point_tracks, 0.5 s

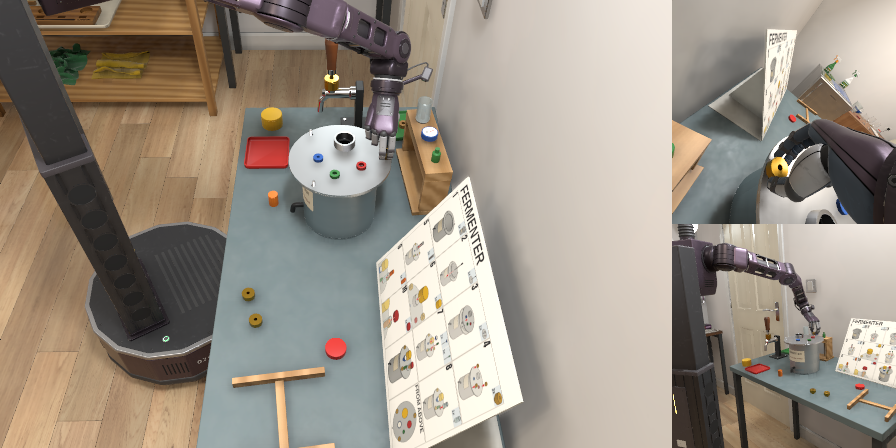R 105 -155 1155, -1 65 76, -13 75 -64, 20, tips 12 22 105, 20 55 105, 5 54 105, -9 36 47, -18 35 42. Base. Camera 1722, 1 -65 -76
0: (390.5, 101.6, 1.063)
1: (386.1, 142.2, 1.167)
2: (384.6, 155.0, 1.142)
3: (0.012, 0.022, 0.105)
4: (0.020, 0.055, 0.105)
5: (0.005, 0.054, 0.105)
6: (-0.009, 0.036, 0.047)
7: (-0.018, 0.035, 0.042)
base: (0.000, 0.000, 0.000)

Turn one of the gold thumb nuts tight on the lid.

0: (391.5, 102.5, 1.062)
1: (376.1, 142.7, 1.167)
2: (396.4, 155.8, 1.142)
3: (0.012, 0.014, 0.105)
4: (0.020, 0.063, 0.105)
5: (0.005, 0.063, 0.105)
6: (-0.008, 0.034, 0.050)
7: (-0.017, 0.033, 0.047)
